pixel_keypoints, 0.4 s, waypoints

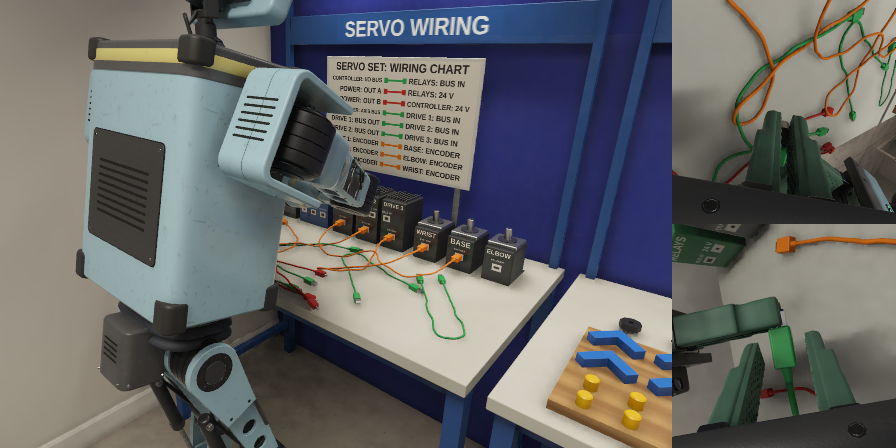R -214 -62 1433, -17 31 94, 52 83 -18, 32. L -204 -72 1466, 53 83 -18, 56 -50 -66, 7. Base. Camera 566, 2 -94 -34

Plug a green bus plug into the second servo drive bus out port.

R433449502430466500434474504 L419421500438463502436468498 B500500500
